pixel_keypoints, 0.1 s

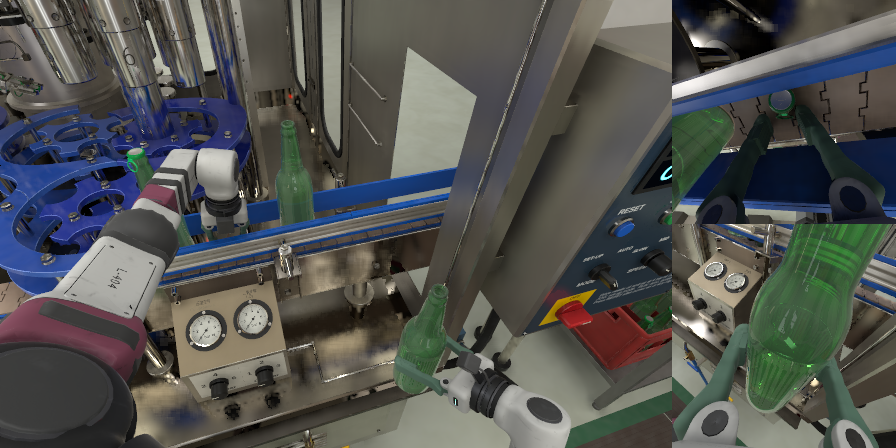R 152 228 647, -65 -27 71, 74 -46 49, 78. L -238 53 782, -13 73 67, 96 -9 28, 31. Head 29 43. Camera 1591, 0 -73 -68

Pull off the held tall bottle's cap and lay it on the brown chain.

R643743499567707503597662495 L390473502407533503380537500 E500500
